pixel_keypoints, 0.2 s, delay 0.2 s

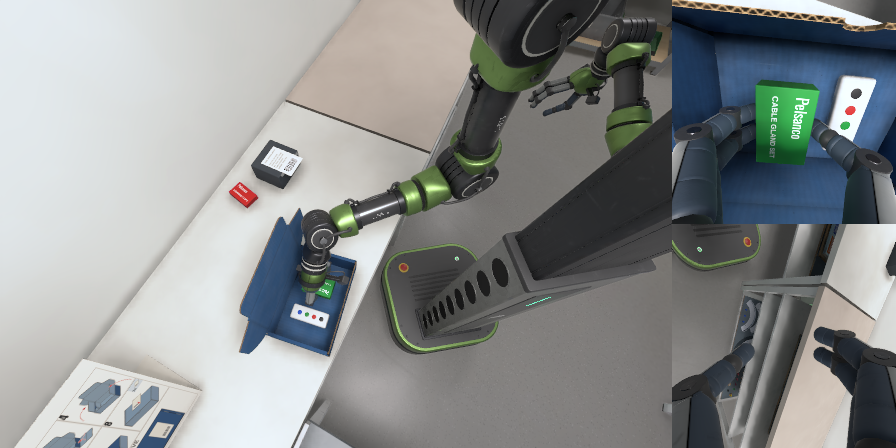R 620 -354 944, -56 32 77, -83 -23 -51, 60, tips 0 -39 145, 12 38 147, -12 38 147. L -48 169 864, 5 42 91, -31 87 -39, 46, tips 0 32 145, 12 -32 147, -12 -32 146. Base. Camera 903, -4 -42 -91

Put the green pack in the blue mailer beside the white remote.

R750284500711333502695314498t500500500i500500500m500500500 L478577534480607533486581526t500490498i500509498m500508498
